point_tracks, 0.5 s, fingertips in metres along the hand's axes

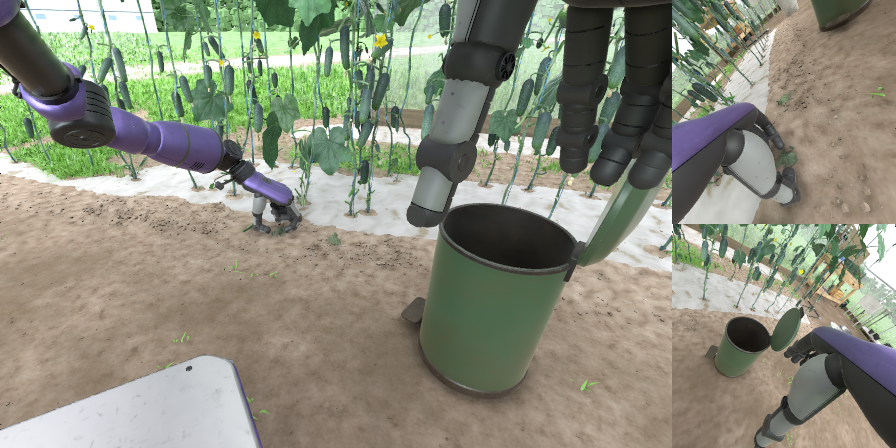R 157 -43 285, 0 86 51, 88 -24 41, 168, tips 26 -19 216, 37 182 218, 7 183 219, -22 184 213, -49 181 180. L -223 30 1293, 1 86 50, -100 3 -4, 27, tips 28 -44 196, 29 -119 197, 11 -76 130, -17 -70 116, -37 -68 104. Camera 688, 0 -86 -51
0: (570.9, 3.4, 0.225)
1: (436.6, 195.6, 0.247)
2: (584.1, 154.9, 0.324)
3 thumb: (0.026, -0.019, 0.216)
4 index: (0.037, 0.182, 0.218)
5 middle: (0.007, 0.183, 0.219)
6 ring: (-0.022, 0.184, 0.213)
7 little: (-0.049, 0.181, 0.180)
10: (273.7, 202.7, 1.233)
11: (270.6, 230.9, 1.292)
12: (283.0, 230.5, 1.294)
13 thumb: (0.028, -0.044, 0.196)
14 index: (0.029, -0.119, 0.197)
15 middle: (0.011, -0.076, 0.130)
16 ring: (-0.017, -0.070, 0.116)
17 little: (-0.037, -0.068, 0.104)

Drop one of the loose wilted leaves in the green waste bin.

0: (570.6, 3.8, 0.225)
1: (436.4, 195.7, 0.247)
2: (583.9, 155.2, 0.324)
3 thumb: (0.026, -0.018, 0.216)
10: (273.7, 202.3, 1.232)
11: (270.6, 230.5, 1.292)
12: (282.5, 230.1, 1.294)
13 thumb: (0.029, -0.046, 0.196)
14 index: (0.029, -0.117, 0.198)
15 middle: (0.011, -0.076, 0.129)
16 ring: (-0.018, -0.070, 0.115)
17 little: (-0.037, -0.068, 0.103)
